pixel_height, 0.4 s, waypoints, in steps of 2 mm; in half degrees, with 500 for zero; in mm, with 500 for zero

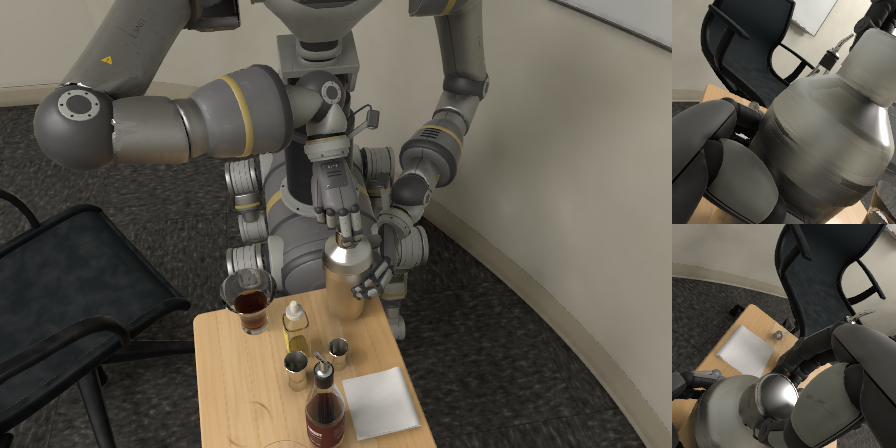R 18 563 535, 6 100 -1, 19 -2 -98, 32, tips 13 16 104, 20 61 105, 5 60 105, -9 35 47, -18 35 43. L 22 669 536, -88 26 -40, -41 3 91, 70, tips 12 2 105, 17 -81 106, 3 -79 105, -10 -78 102, -23 -77 91. Camera 1431, 0 72 70, 100 0 0

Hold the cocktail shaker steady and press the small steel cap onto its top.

R346234428500502500485t505538485i497480493m499483494r500500500l501499501 L347271381500500500486t501470499i500514502m500511499r501506500l499499500
